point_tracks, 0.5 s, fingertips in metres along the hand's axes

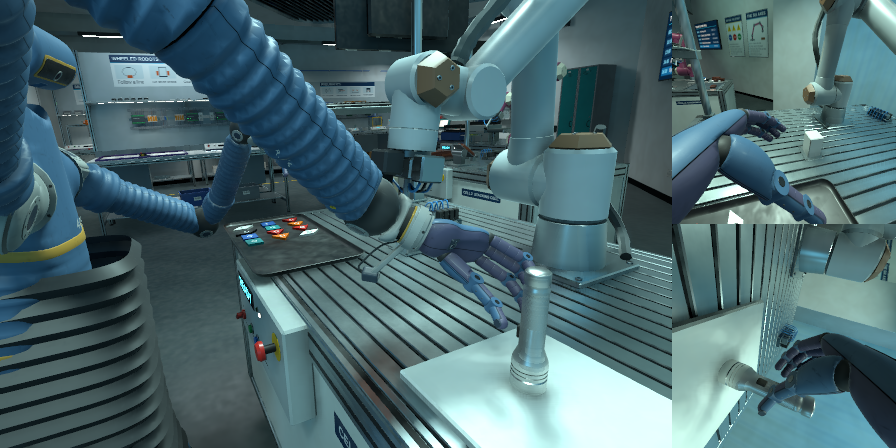R 231 113 501, 49 69 -53, 83 -19 53, 49, tips 15 10 144, 23 75 142, 6 73 142, -10 76 137. L -85 -163 1097, 50 77 -40, -84 33 -43, 116, tips 15 27 139, 23 -111 142, 6 -111 142, -11 -111 137. Camera 367, -5 -96 -26
0: (451.0, 243.0, 0.565)
1: (494.4, 317.2, 0.483)
2: (525.2, 301.2, 0.520)
3 thumb: (0.015, 0.010, 0.144)
4 index: (0.023, 0.075, 0.142)
5 middle: (0.006, 0.073, 0.142)
6 ring: (-0.010, 0.076, 0.137)
10: (286.7, 138.0, 1.145)
11: (284.2, 172.7, 1.067)
12: (325.7, 160.2, 1.126)
13 thumb: (0.015, 0.027, 0.139)
14 index: (0.023, -0.111, 0.142)
15 middle: (0.006, -0.111, 0.142)
16 ring: (-0.011, -0.111, 0.137)

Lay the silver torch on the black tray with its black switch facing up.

0: (464.3, 255.4, 0.552)
1: (512.4, 332.3, 0.473)
2: (538.6, 318.4, 0.500)
3 thumb: (0.015, 0.020, 0.145)
4 index: (0.023, 0.066, 0.141)
5 middle: (0.006, 0.069, 0.142)
6 ring: (-0.010, 0.070, 0.137)
10: (286.4, 138.0, 1.145)
11: (284.0, 172.6, 1.067)
12: (325.5, 160.0, 1.125)
